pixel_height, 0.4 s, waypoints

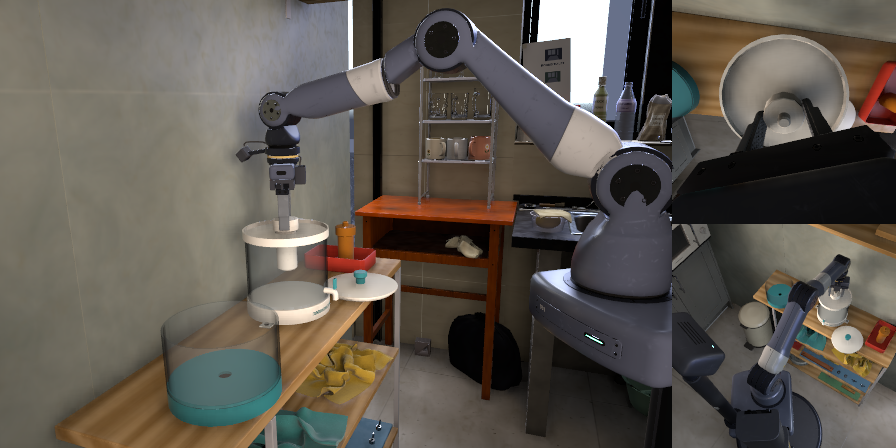R -109 233 1023, -1 100 0, -4 0 100, 52. Camera 424, 0 23 97, 100 2 0

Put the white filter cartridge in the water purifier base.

R284220191500500500511
